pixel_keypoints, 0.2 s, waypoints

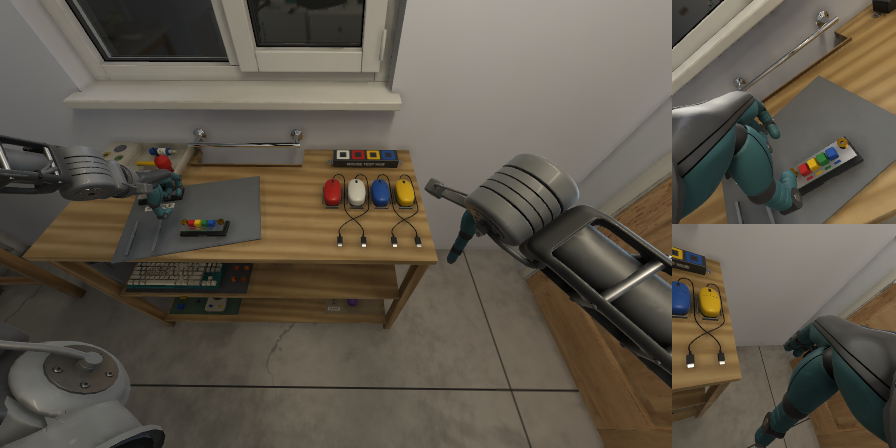R 244 23 471, 0 61 80, 65 -60 46, 96, tips 15 -12 123, 21 106 124, 4 106 125, -13 107 122. L -410 -49 643, 1 61 80, -1 80 -61, 29, tips 16 -17 107, 16 -77 108, 6 -43 74, -10 -40 65. Camera 624, 0 -61 -80

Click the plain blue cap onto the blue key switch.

R661449500 L302411475327481475337456483t500500500i500500500m500500500r500500501
